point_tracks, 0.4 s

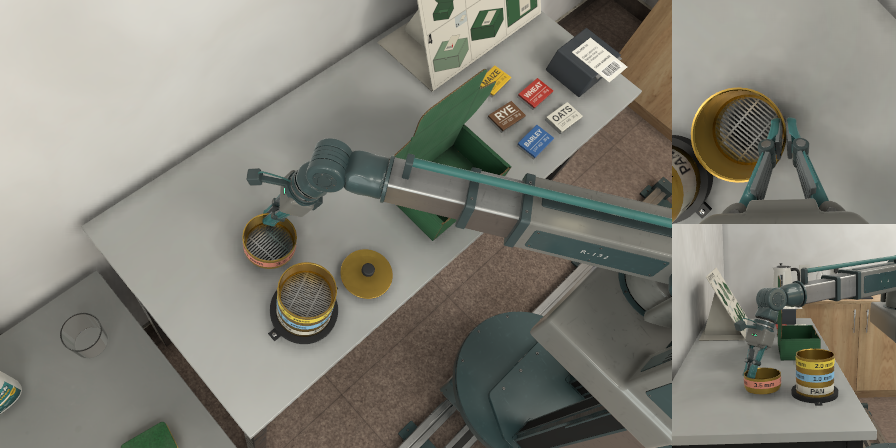R -130 -15 1218, -52 37 77, 0 -90 44, 4. Camera 1135, 10 -44 -89
0: (298.8, 190.5, 1.126)
1: (270.0, 220.8, 1.213)
2: (270.5, 209.9, 1.223)

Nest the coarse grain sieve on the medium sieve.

0: (304.0, 168.1, 1.041)
1: (272.9, 202.7, 1.127)
2: (272.8, 193.3, 1.136)
